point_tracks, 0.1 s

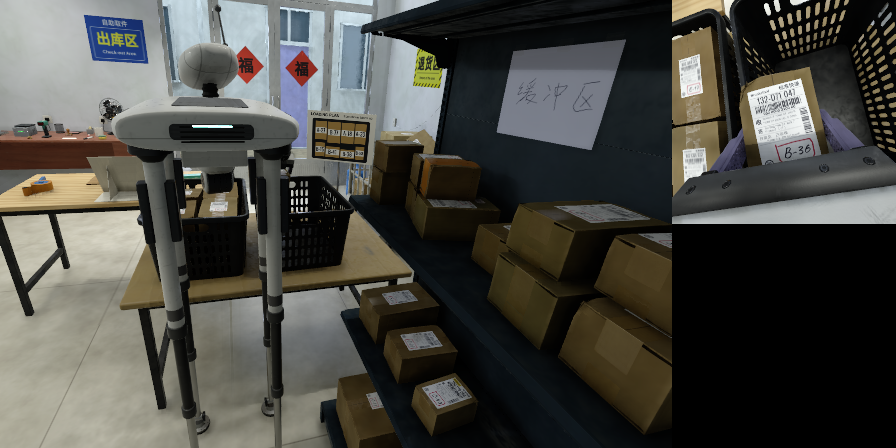R -280 -238 1701, -27 63 73, 94 0 34, 88. Base. Camera 901, 5 -92 -39
0: (281.4, 155.0, 1.613)
1: (266.3, 173.4, 1.682)
2: (288.5, 174.6, 1.719)
base: (0.000, 0.000, 0.000)

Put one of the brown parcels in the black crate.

0: (281.6, 156.8, 1.616)
1: (267.5, 175.1, 1.687)
2: (287.6, 176.1, 1.720)
